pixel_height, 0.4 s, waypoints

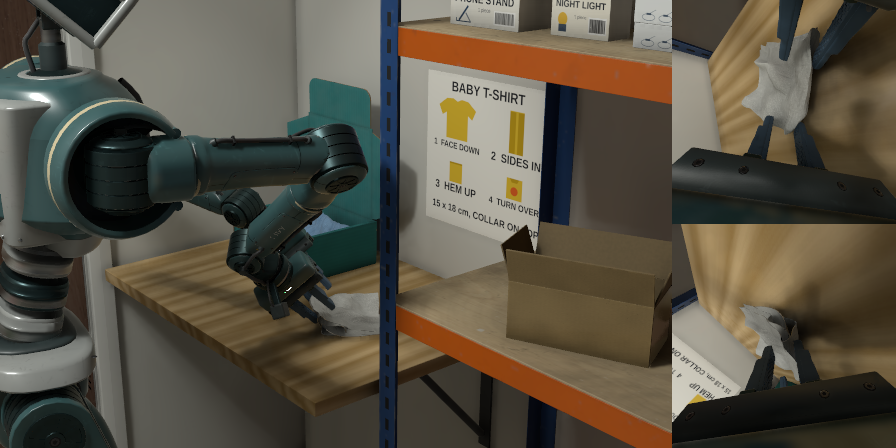R -36 711 1665, 57 69 44, -76 65 -4, 28. L -42 710 1758, 65 75 -11, -76 65 -5, 30. Base. Camera 754, 0 31 95, 100 1 0

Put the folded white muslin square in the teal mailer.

R310295072499500508500 L308275072499500508500
